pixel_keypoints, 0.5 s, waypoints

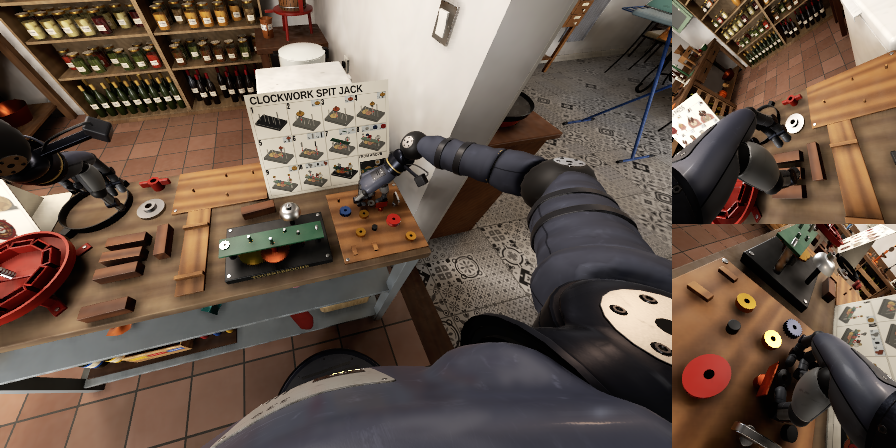R 110 -63 754, 0 58 82, -97 19 -13, 18, tips 17 23 106, 17 70 107, 6 44 74, -10 40 66, -21 39 60. L -449 -56 477, 0 57 82, 55 69 -48, 37, tips 15 -21 124, 23 -73 125, 6 -73 125, -10 -41 66, -21 -39 59. Base. Camera 1403, 0 -58 -82

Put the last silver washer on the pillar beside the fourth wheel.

R538430504537469502528471504t500505500i500493501m500500499r500500500l500500500 L225385502283472498280444504t500500500i500500500m500500500r500500500l500500500 B500500500
